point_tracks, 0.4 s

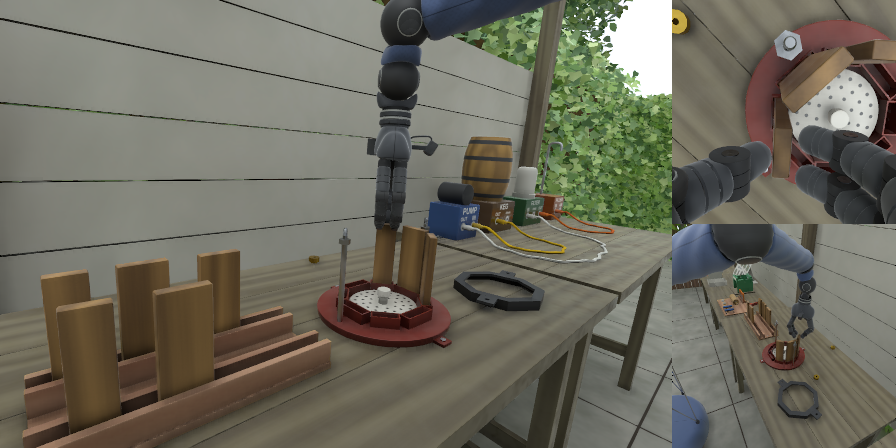R 103 -13 712, -6 98 17, -10 16 -98, 18, tips 0 -21 176, 15 20 178, -15 19 178. Base. Camera 297, 6 -98 -20
0: (391.1, 155.9, 0.692)
1: (385.7, 215.2, 0.731)
2: (386.5, 217.9, 0.694)
3: (0.000, -0.021, 0.176)
4: (0.015, 0.020, 0.178)
5: (-0.015, 0.019, 0.178)
base: (0.000, 0.000, 0.000)

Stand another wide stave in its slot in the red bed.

0: (366.2, 139.6, 0.655)
1: (360.6, 202.6, 0.697)
2: (363.0, 205.4, 0.654)
3: (0.000, -0.024, 0.176)
4: (0.015, 0.023, 0.178)
5: (-0.015, 0.022, 0.178)
